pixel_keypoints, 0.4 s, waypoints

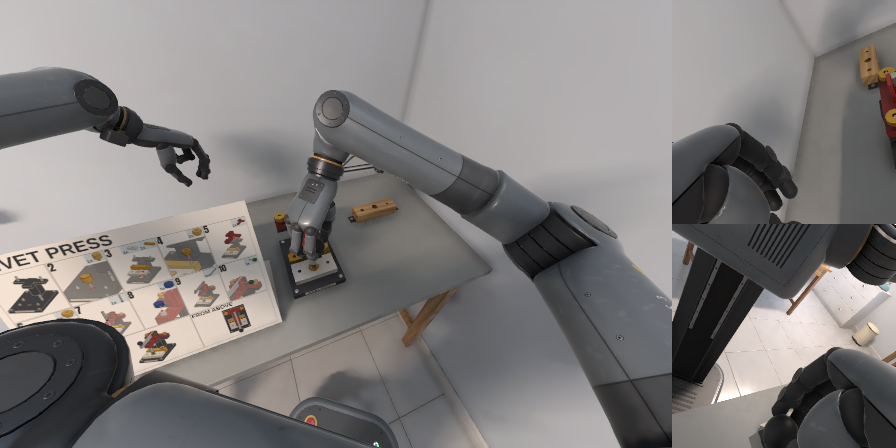R -37 41 446, -1 69 72, -52 61 -59, 29, tips 17 24 124, 26 70 125, 6 70 124, -13 40 66. L -334 -112 528, 0 69 72, -55 60 -58, 19, tips 17 -29 123, 25 -65 124, 6 -65 125, -13 -40 66. Base. Head 14 46. Camera 1334, 0 -69 -72

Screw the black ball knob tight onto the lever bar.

R476460499486524482475536517t501513497i500493498m500494498r500501498 L331351499353433503365423495t500500500i500500500m500500500r500500500 B500500500
